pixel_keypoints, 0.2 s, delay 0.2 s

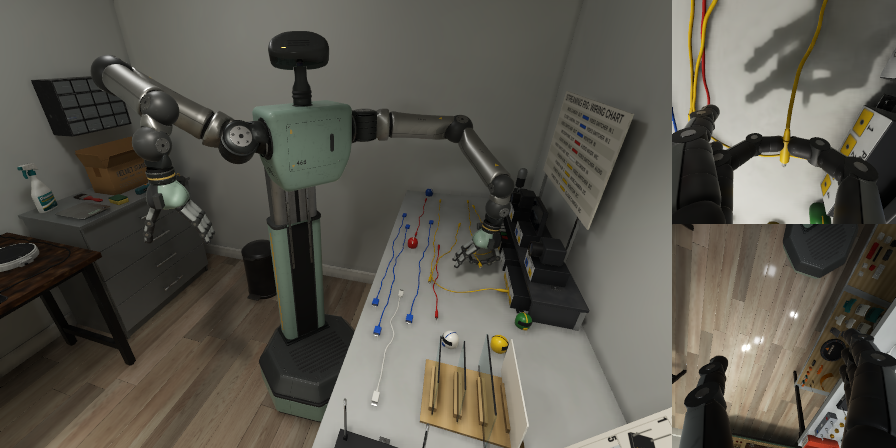R -400 29 817, 2 88 47, 100 -6 8, 126, tips 0 -75 145, 23 74 147, 0 74 147, -23 74 147. L 526 149 1187, -7 87 48, 99 13 -9, 2, tips 0 13 127, 23 -78 145, 0 -7 130, -23 -80 144. Base. Camera 764, -2 -89 -46

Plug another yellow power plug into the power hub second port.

R331450500m500500500r500500500 L654511495642554492640554487t500481486i500500500m500530473r500502501 B500500500
